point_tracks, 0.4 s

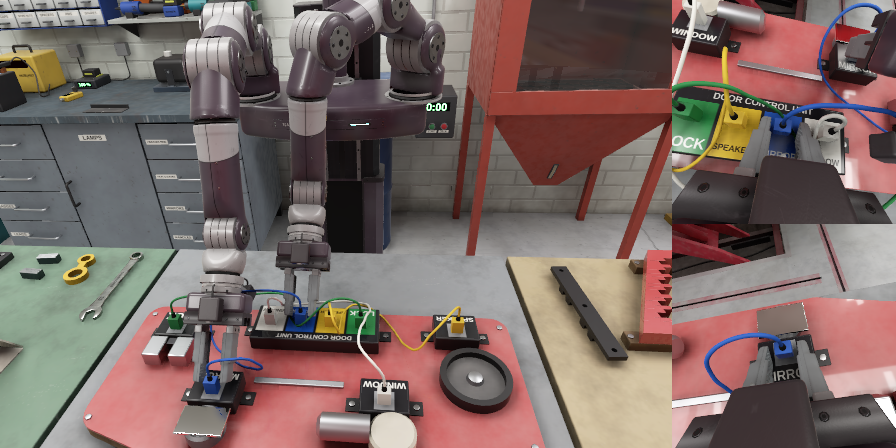R -191 233 673, -3 97 -24, -99 -1 11, 32. L -65 156 787, -5 97 -23, -99 -3 11, 32. Base. Camera 618, -5 -85 -52
0: (219.8, 294.7, 0.702)
1: (228.5, 373.2, 0.670)
2: (196.5, 371.7, 0.676)
10: (303.9, 243.6, 0.815)
11: (285.5, 307.6, 0.790)
12: (313.4, 309.0, 0.784)
base: (0.000, 0.000, 0.000)

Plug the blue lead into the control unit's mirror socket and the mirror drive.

0: (220.9, 263.4, 0.703)
1: (229.6, 340.3, 0.672)
2: (197.6, 339.1, 0.678)
10: (304.9, 217.2, 0.817)
11: (286.6, 280.3, 0.793)
12: (314.5, 281.4, 0.787)
